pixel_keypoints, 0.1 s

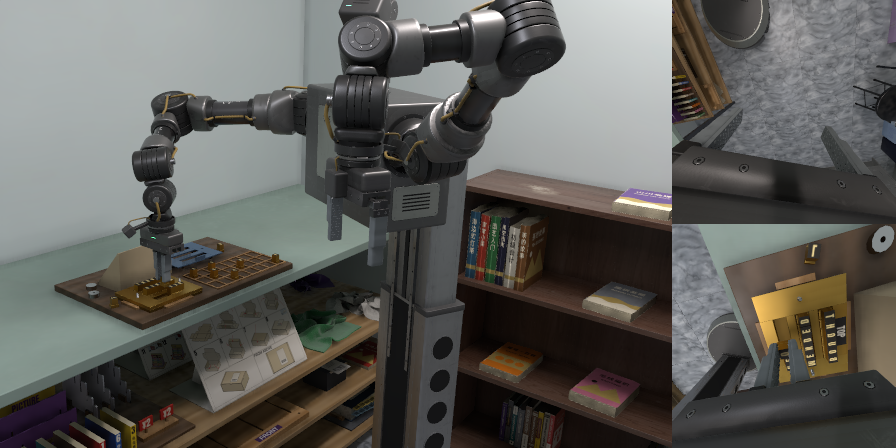R -433 130 1792, -3 96 29, -80 -20 57, 14. L 27 30 1052, -4 95 30, 47 28 -84, 110. Base. Camera 762, 4 -95 -30

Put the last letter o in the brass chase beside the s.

R326512501330581503325578499 L521410500 B500500500
